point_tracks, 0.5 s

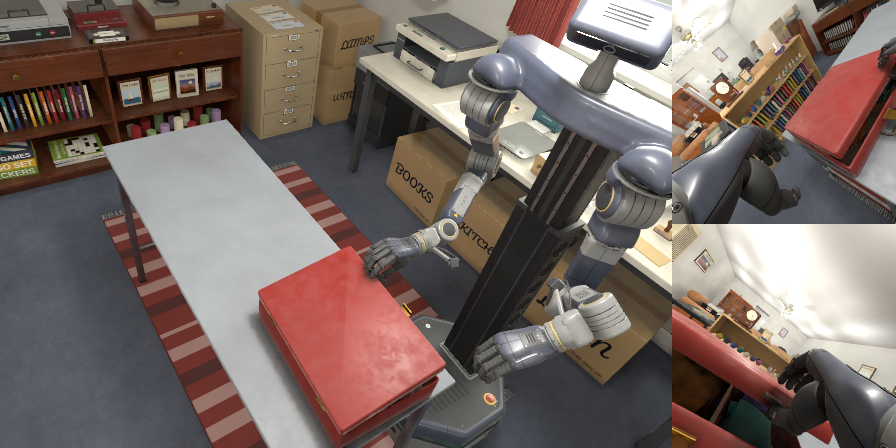R 108 137 1286, -71 69 13, -48 -34 -81, 31, tips 15 23 124, 21 70 125, 4 70 125, -12 70 122, -28 72 109. L 324 291 994, -27 71 65, 96 12 27, 45, tips 15 -17 124, 21 -77 125, 4 -77 125, -13 -77 122, -27 -79 109. Base. Camera 1120, 13 -72 -68
0: (408.4, 243.7, 1.270)
1: (379.5, 276.7, 1.307)
2: (371.5, 271.9, 1.265)
3: (0.015, 0.023, 0.124)
4: (0.021, 0.070, 0.125)
5: (0.004, 0.070, 0.125)
6: (-0.012, 0.070, 0.122)
7: (-0.028, 0.072, 0.109)
10: (522.0, 331.1, 0.916)
11: (505.0, 364.2, 1.003)
12: (477.8, 363.1, 0.985)
13: (0.015, -0.017, 0.124)
14: (0.021, -0.077, 0.125)
15: (0.004, -0.077, 0.125)
16: (-0.013, -0.077, 0.122)
17: (-0.027, -0.079, 0.109)
base: (0.000, 0.000, 0.000)

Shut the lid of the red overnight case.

0: (407.7, 246.7, 1.278)
1: (378.8, 279.3, 1.314)
2: (371.2, 274.8, 1.274)
3: (0.015, 0.025, 0.124)
4: (0.021, 0.069, 0.125)
5: (0.004, 0.069, 0.125)
6: (-0.012, 0.071, 0.122)
10: (522.1, 331.2, 0.916)
11: (505.0, 364.4, 1.003)
12: (477.8, 363.2, 0.985)
